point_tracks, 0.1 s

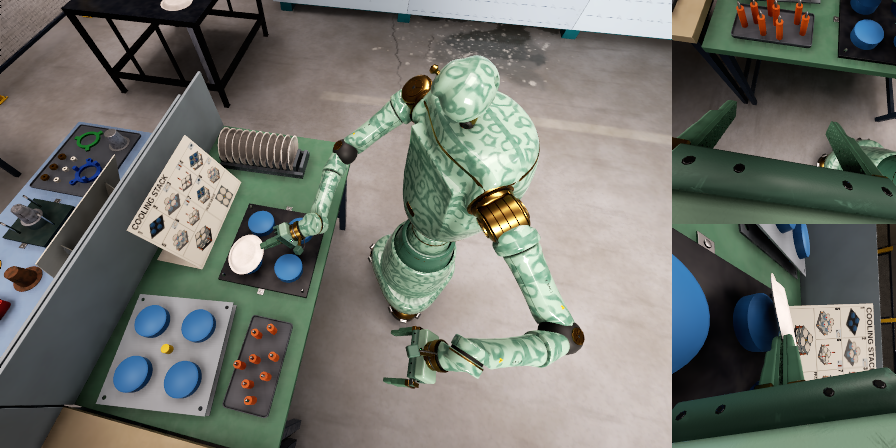R -259 79 1147, -90 39 20, -35 -38 -85, 1. L 148 343 821, -62 31 72, 26 -79 56, 110. Base. Camera 1127, -2 -49 -87
0: (292.4, 232.2, 1.124)
1: (265.0, 245.8, 1.157)
2: (261.8, 243.9, 1.138)
10: (430.9, 354.7, 0.735)
11: (395.7, 330.5, 0.858)
12: (387.9, 381.8, 0.785)
base: (0.000, 0.000, 0.000)

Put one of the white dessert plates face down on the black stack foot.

0: (292.5, 234.3, 1.135)
1: (265.2, 247.6, 1.167)
2: (262.3, 245.9, 1.150)
10: (430.8, 354.8, 0.735)
11: (395.7, 330.5, 0.858)
12: (387.8, 381.8, 0.785)
